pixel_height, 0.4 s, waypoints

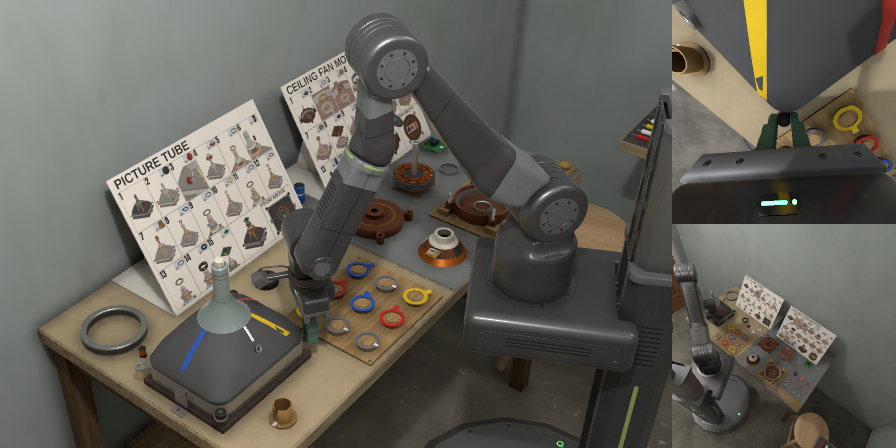R -49 1142 1254, 1 100 0, -30 0 96, 18. Base. Camera 1198, 0 58 81, 100 0 0

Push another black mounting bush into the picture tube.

R309330058500500500511 B500500500
